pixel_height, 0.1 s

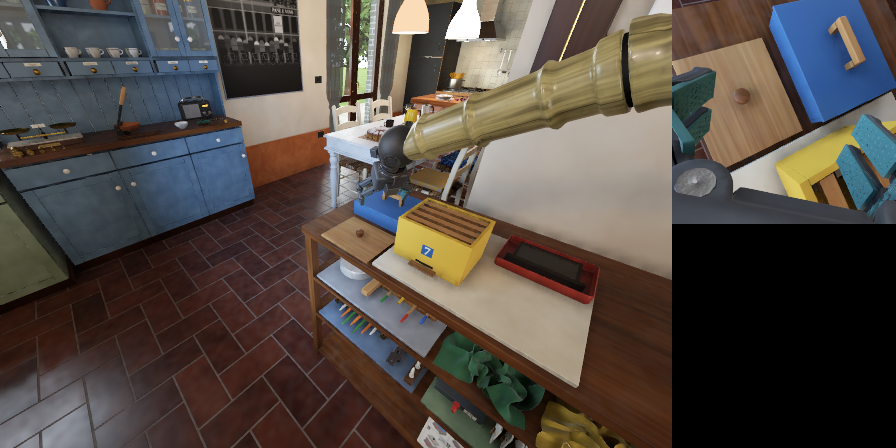R 135 349 681, 1 80 60, 99 -9 11, 112. Base. Camera 542, 0 55 83, 100 0 0

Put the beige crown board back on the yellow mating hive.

R372201168513512504500 B500500500
